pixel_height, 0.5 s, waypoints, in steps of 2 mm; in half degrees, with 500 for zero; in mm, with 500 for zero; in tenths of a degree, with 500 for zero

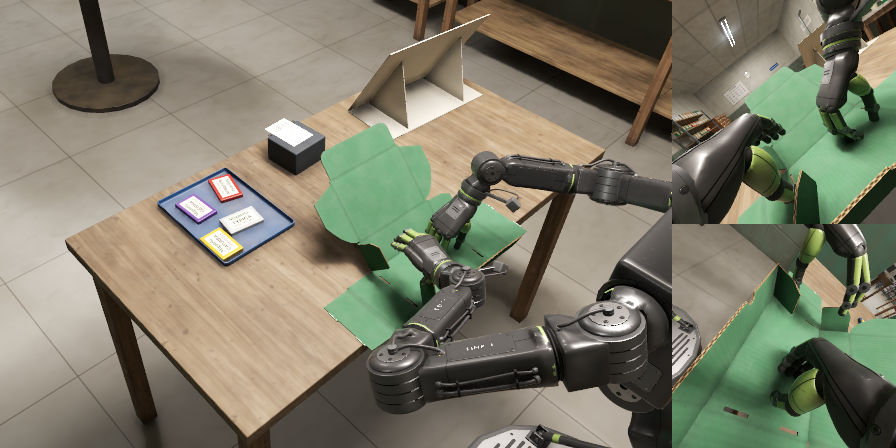R 329 1102 1084, 7 100 6, -79 10 -60, 30, tips 15 24 125, 21 69 125, 4 69 125, -12 70 121, -28 72 109. L 228 1033 977, -21 86 45, 37 50 -78, 83, tips 14 2 124, 21 -97 126, 4 -97 125, -12 -98 122, -27 -96 107. Base. Camera 1921, 3 69 72, 100 -5 0

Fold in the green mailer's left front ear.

R450250407501500499502t500500499i500503501m500500500r500500500l500500500 L437269434490495495501t502501501i500500500m500500500r500500500l500498499 B500500500
